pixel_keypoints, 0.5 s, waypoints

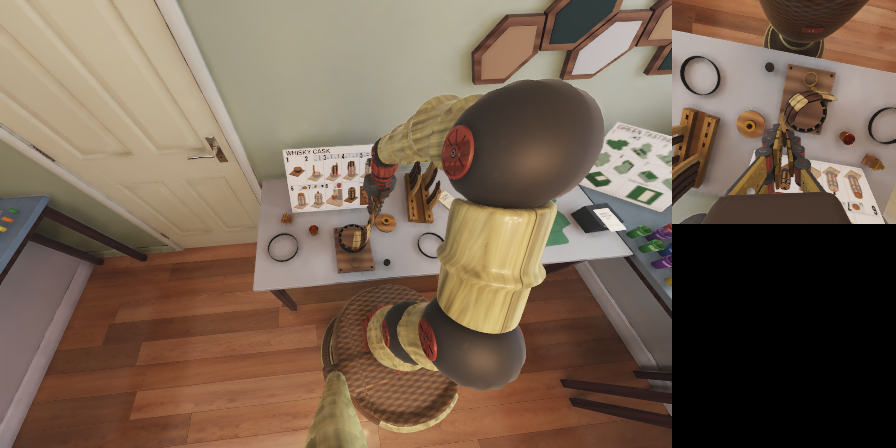R 138 -56 840, 0 49 87, -95 27 -15, 6. Base. Camera 945, 0 -50 -87

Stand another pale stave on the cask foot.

R538452512535481509531482511 B500500500
